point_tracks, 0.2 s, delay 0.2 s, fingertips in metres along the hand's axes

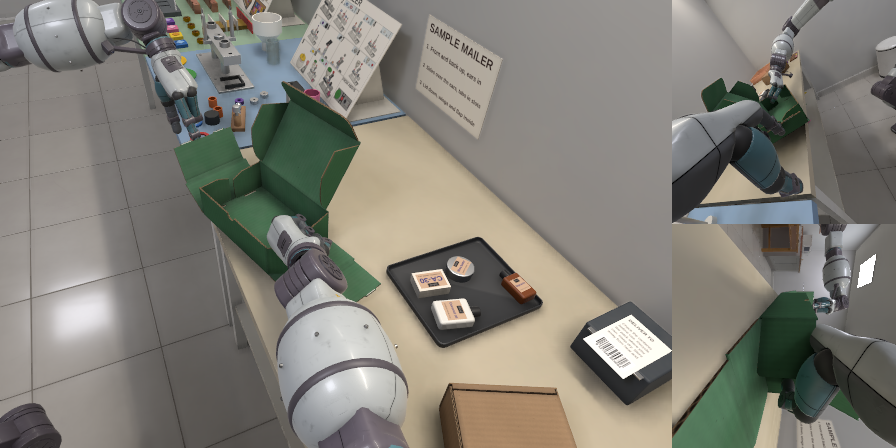R -43 21 938, 42 -10 90, -77 -56 30, 0, tips 21 47 133, 28 65 135, 9 56 78. L -342 -216 1078, 7 81 58, -68 -39 62, 53, tips 26 -13 156, 30 -122 156, 8 -52 84. Base. Camera 690, 6 -73 -68
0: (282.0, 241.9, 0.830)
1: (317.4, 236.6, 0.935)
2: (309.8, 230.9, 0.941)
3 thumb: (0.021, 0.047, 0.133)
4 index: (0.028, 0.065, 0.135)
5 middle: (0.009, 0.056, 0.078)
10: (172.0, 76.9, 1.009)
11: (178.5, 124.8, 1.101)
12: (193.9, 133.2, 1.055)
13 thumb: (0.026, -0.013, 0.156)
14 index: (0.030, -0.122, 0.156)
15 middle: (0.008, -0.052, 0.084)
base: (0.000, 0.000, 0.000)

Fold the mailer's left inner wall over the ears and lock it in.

0: (282.1, 248.2, 0.841)
1: (318.4, 239.4, 0.944)
2: (310.8, 233.9, 0.950)
3 thumb: (0.027, 0.064, 0.123)
4 index: (0.032, 0.049, 0.124)
5 middle: (0.009, 0.056, 0.079)
10: (172.9, 77.3, 1.011)
11: (181.8, 126.5, 1.095)
12: (191.9, 132.0, 1.065)
13 thumb: (0.028, -0.036, 0.154)
14 index: (0.030, -0.117, 0.157)
15 middle: (0.008, -0.050, 0.080)
